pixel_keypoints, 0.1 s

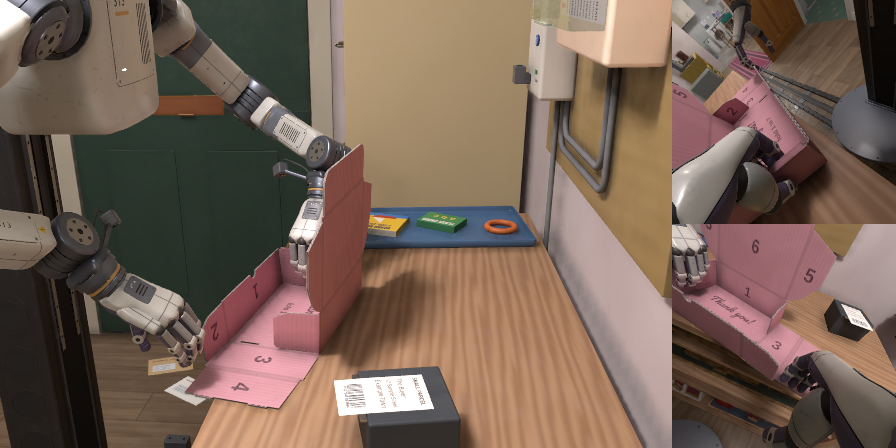R -253 183 1038, 5 81 58, 99 3 -14, 59, tips 15 10 125, 21 84 125, 4 84 125, -12 84 122, -28 86 109. L -53 89 1321, 6 92 39, 38 -38 84, 3, tips 17 -37 124, 21 -55 124, 5 -55 123, -12 -54 120, -27 -56 109. Base. Camera 1331, -2 -94 -34

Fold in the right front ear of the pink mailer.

R328578526316665523368671523t500500500i500499500m500501500r500500500l500500500 L467486502473568500469574503t502470486i498522488m500507496r500504498l500500500 B500500500
